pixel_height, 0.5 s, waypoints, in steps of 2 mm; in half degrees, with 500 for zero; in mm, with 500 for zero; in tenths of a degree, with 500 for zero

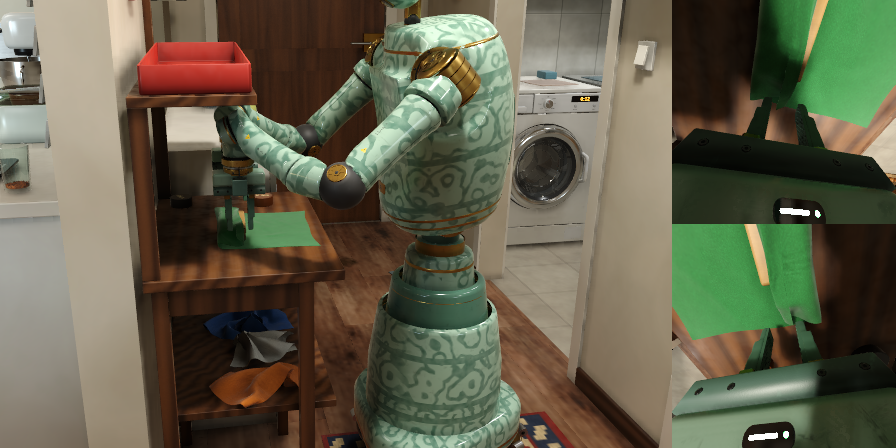R -249 492 1711, 1 100 -1, -98 0 -19, 33. L -210 492 1483, -1 100 1, 98 0 19, 34. Base. Camera 1324, 0 31 95, 100 0 0

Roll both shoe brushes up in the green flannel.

R234207400500500500499 L237237401500500500500 B500500500
